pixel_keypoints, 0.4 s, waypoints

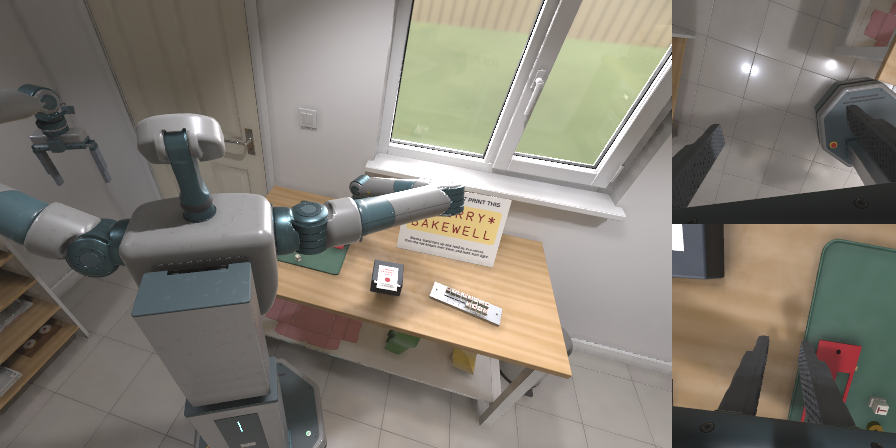R 84 54 1411, -4 74 67, -96 -20 17, 32. L -808 -143 1080, -4 74 67, 98 -9 16, 128. Base. Camera 1112, 4 -74 -67

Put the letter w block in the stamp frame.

R491473539497504544485506531 L230382500274430500223434500 B500500500
